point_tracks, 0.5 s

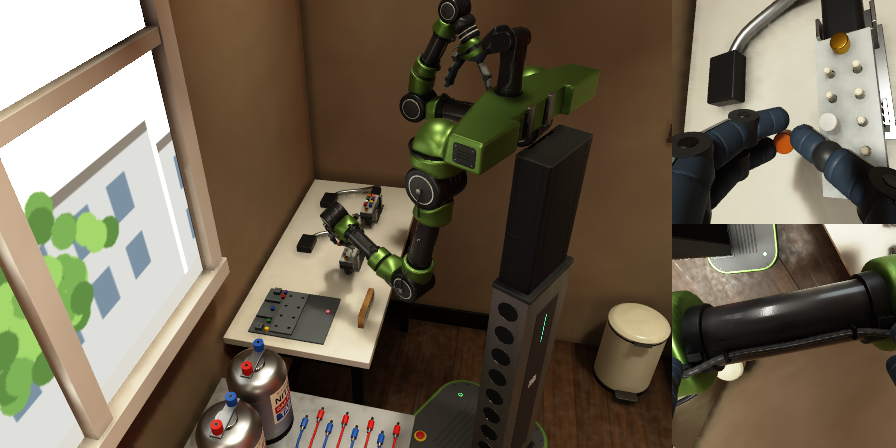R 408 -420 1790, 5 82 57, -71 -38 60, 126, tips 0 -75 146, 12 74 147, -12 74 147. L 16 62 2111, -17 21 96, 82 57 2, 4, tips 0 13 146, 12 -6 146, -12 -11 148. Base. Camera 2261, -5 -82 -58
0: (471.4, 47.3, 1.721)
1: (488.8, 91.7, 1.746)
2: (448.6, 80.6, 1.833)
3: (0.000, -0.075, 0.146)
4: (0.012, 0.074, 0.147)
5: (-0.012, 0.074, 0.147)
10: (345.6, 233.7, 1.996)
11: (342.1, 242.1, 2.111)
12: (336.6, 238.3, 2.111)
13: (0.000, 0.013, 0.146)
14: (0.012, -0.006, 0.146)
15: (-0.012, -0.011, 0.148)
base: (0.000, 0.000, 0.000)

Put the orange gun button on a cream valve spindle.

0: (471.4, 47.3, 1.721)
1: (488.8, 91.8, 1.746)
2: (448.6, 80.5, 1.834)
10: (353.1, 219.8, 2.042)
11: (349.6, 233.7, 2.151)
12: (344.3, 232.5, 2.150)
13: (0.000, 0.010, 0.145)
14: (0.012, -0.005, 0.145)
15: (-0.012, -0.005, 0.145)
